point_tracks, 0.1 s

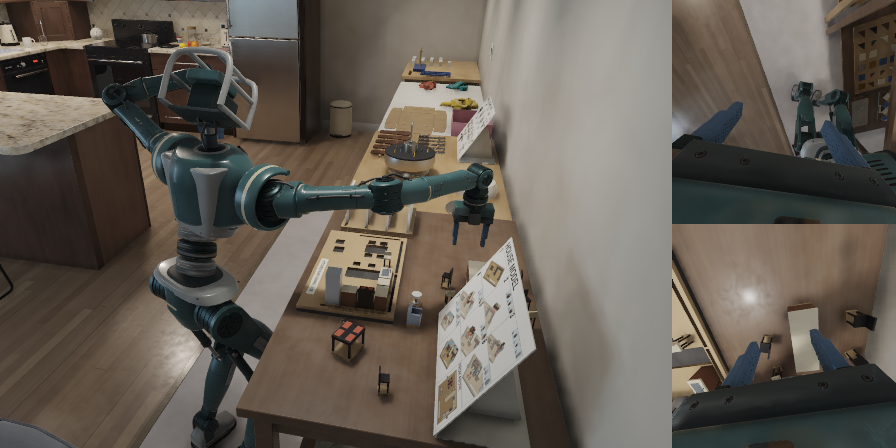R 394 51 1481, -1 89 46, 99 7 -11, 70. L -453 -332 1800, -1 89 46, 75 31 -59, 110. Base. Camera 855, 1 -89 -46
0: (473.4, 203.9, 1.426)
1: (452.2, 239.1, 1.486)
2: (483.2, 241.5, 1.477)
10: (206.2, 97.8, 1.745)
11: (220.7, 134.9, 1.762)
12: (199.1, 127.6, 1.838)
base: (0.000, 0.000, 0.000)

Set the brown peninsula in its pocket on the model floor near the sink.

0: (483.9, 211.3, 1.406)
1: (462.3, 246.5, 1.469)
2: (494.0, 249.7, 1.454)
